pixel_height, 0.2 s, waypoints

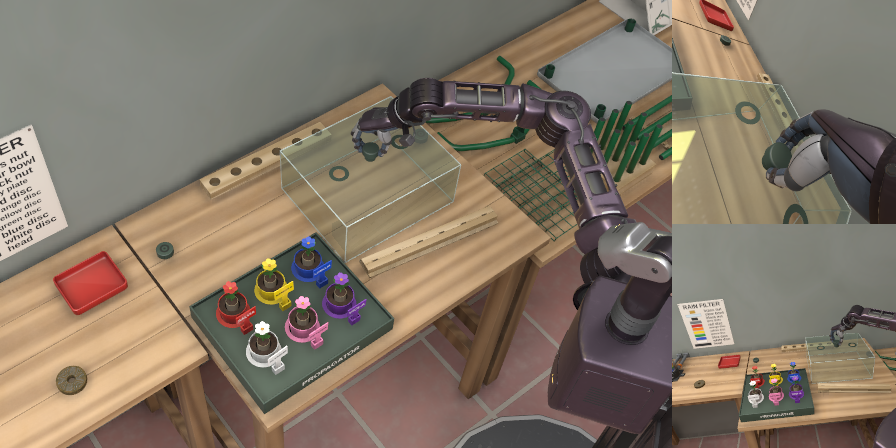R 116 1357 1216, 0 100 0, -92 0 39, 29, tips 13 19 104, 20 61 106, 6 60 105, -8 33 54, -17 33 48. Base. Camera 1511, 2 80 60, 100 -3 0

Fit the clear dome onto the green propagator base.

R370136194500500500485t501515496i499491498m499492497r500500499l501500498 B500500500
